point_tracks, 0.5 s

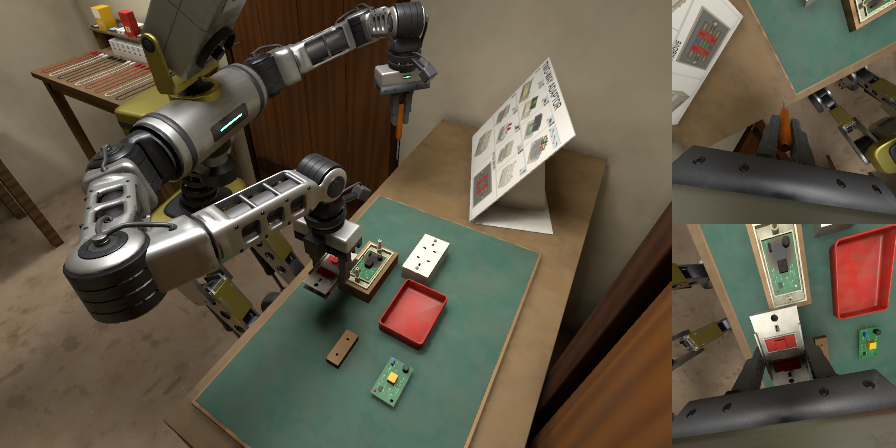R -9 83 710, 6 73 68, 83 35 -44, 51. L 148 -245 886, 5 73 69, -97 20 -14, 15. Base. Camera 668, -5 -73 -68
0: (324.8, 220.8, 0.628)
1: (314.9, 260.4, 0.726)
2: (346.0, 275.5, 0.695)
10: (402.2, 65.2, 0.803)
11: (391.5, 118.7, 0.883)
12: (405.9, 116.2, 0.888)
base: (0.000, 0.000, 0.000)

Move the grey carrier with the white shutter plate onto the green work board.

0: (311.9, 262.1, 0.658)
1: (305.5, 296.0, 0.754)
2: (330.6, 309.8, 0.727)
10: (402.2, 65.1, 0.803)
11: (394.6, 118.0, 0.884)
12: (402.8, 116.5, 0.887)
